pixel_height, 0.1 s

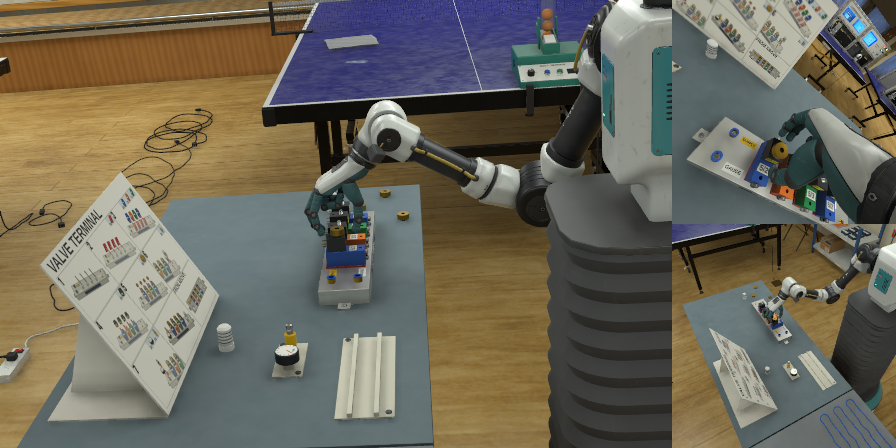R -55 683 1737, -1 100 0, -100 -1 6, 51, tips 15 14 124, 24 79 125, 6 80 125, -10 40 66, -21 39 59. Base. Camera 795, -3 36 93, 100 9 0

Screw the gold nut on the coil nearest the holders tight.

R337226112500500500499t500500500i500500500m500500500r500500500l500500500 B500500500
